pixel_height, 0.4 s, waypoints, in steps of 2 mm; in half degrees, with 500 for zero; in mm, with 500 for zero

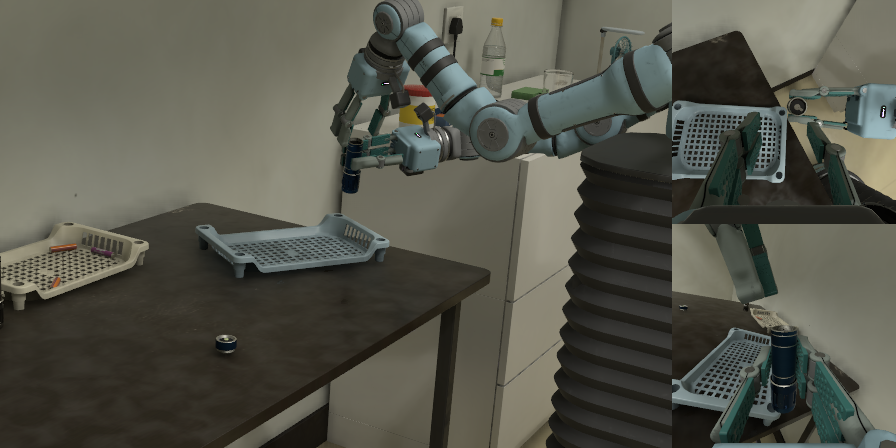R 61 437 1898, -89 9 -45, -46 -26 85, 26. L 59 372 1839, -20 85 48, 86 -8 51, 55. Camera 1314, 2 28 96, 100 -6 0

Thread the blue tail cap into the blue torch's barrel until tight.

R355157439500500500486 L339153459497471498500
